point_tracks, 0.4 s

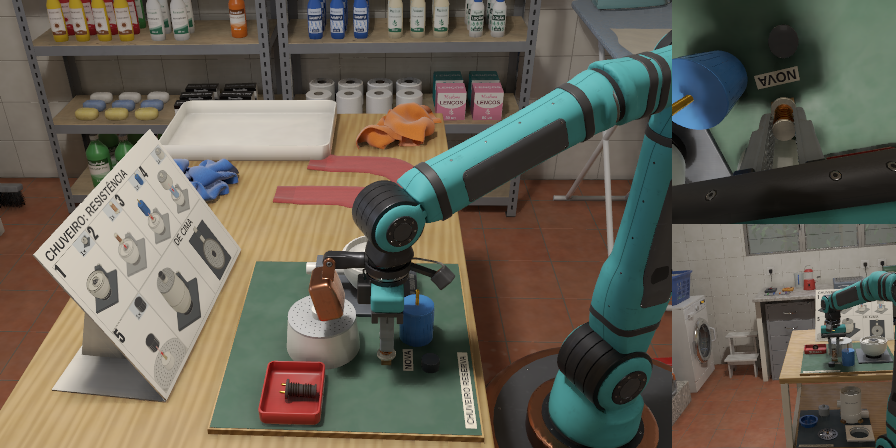R 80 179 1121, 3 85 53, -6 53 -85, 21. Camera 805, -3 -85 -53
0: (386.5, 274.8, 1.058)
1: (385.8, 328.0, 1.139)
2: (385.8, 345.0, 1.104)

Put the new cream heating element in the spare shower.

0: (386.3, 250.9, 1.040)
1: (385.4, 310.8, 1.112)
2: (385.4, 319.0, 1.095)
